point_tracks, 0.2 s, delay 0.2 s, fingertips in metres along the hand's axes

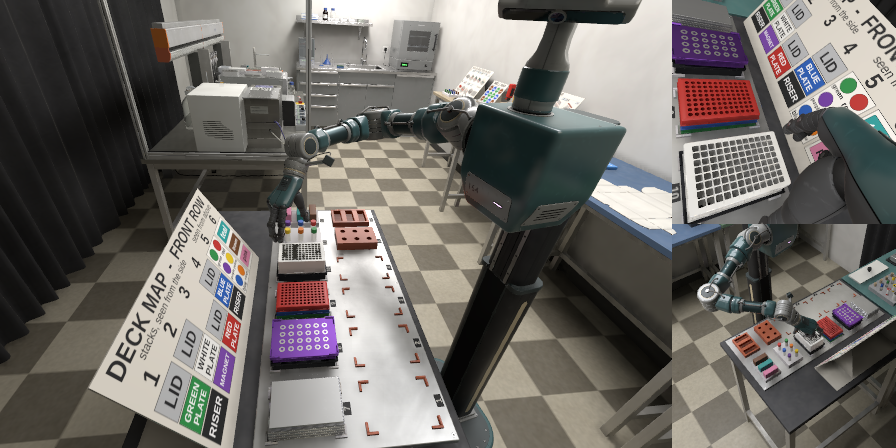R -118 11 862, 11 88 47, -55 44 -71, 96, tips 15 -12 123, 23 106 124, 6 106 125, -10 40 66, -22 39 60. Base. Camera 613, 5 -83 -55
0: (283.7, 185.8, 0.806)
1: (305.0, 217.7, 0.903)
2: (277.2, 236.9, 0.821)
3 thumb: (0.015, -0.012, 0.123)
4 index: (0.023, 0.106, 0.124)
5 middle: (0.006, 0.106, 0.125)
6 ring: (-0.010, 0.040, 0.066)
7 little: (-0.022, 0.039, 0.060)
base: (0.000, 0.000, 0.000)

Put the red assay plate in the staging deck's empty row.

0: (291.3, 207.5, 0.709)
1: (302.2, 237.5, 0.820)
2: (290.2, 265.7, 0.723)
5 middle: (0.005, 0.106, 0.125)
6 ring: (-0.010, 0.040, 0.067)
7 little: (-0.021, 0.039, 0.060)
